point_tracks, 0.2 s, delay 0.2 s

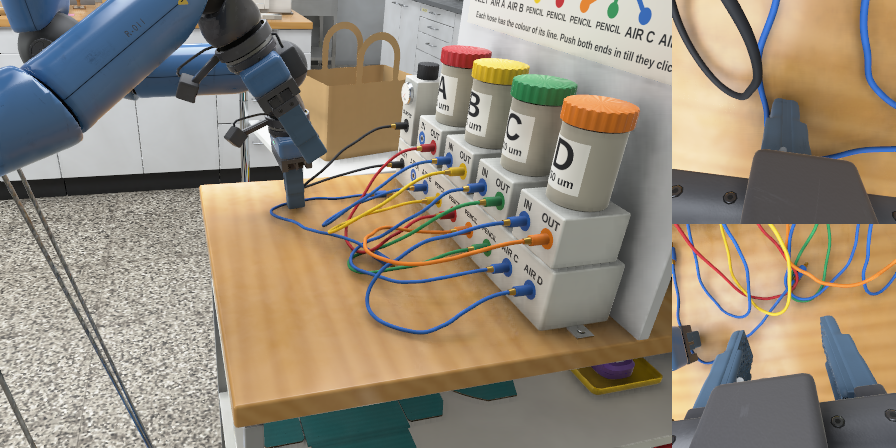R -38 -107 718, 47 71 53, 27 45 -85, 60. L -68 -41 950, 5 87 48, 27 45 -85, 0. Base. Camera 415, 5 -89 -46
0: (254.1, 58.5, 0.655)
1: (298.6, 129.6, 0.752)
2: (312.7, 150.1, 0.684)
10: (287.8, 131.3, 0.892)
11: (295.8, 201.5, 0.941)
12: (293.3, 196.5, 0.958)
base: (0.000, 0.000, 0.000)

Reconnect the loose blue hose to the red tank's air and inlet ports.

0: (252.7, 60.7, 0.650)
1: (301.8, 137.2, 0.729)
2: (307.9, 148.0, 0.694)
10: (284.6, 122.5, 0.880)
11: (295.9, 196.2, 0.921)
12: (292.0, 186.7, 0.955)
